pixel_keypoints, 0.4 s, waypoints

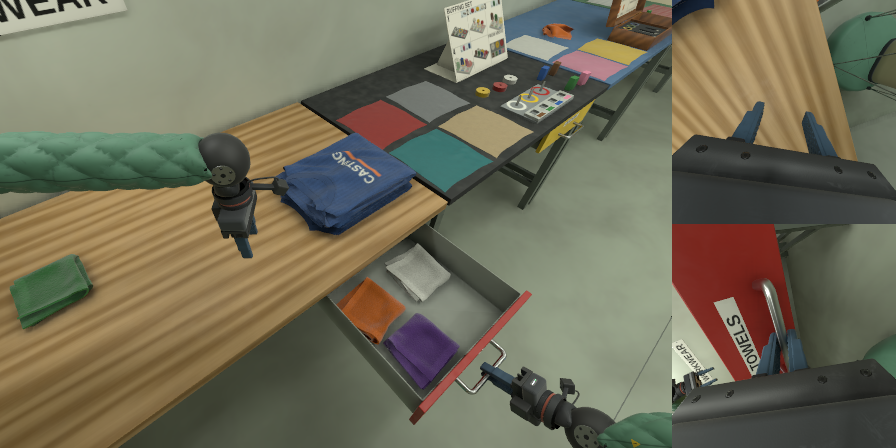R 356 346 772, -57 -20 80, 30 86 42, 12. L -183 36 695, 2 68 74, 1 74 -68, 54. Base. Head 0 48. Camera 1493, 0 -66 -75

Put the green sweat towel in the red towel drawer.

R703766501649713504650723498 L323449521345533514348495514 B500500500
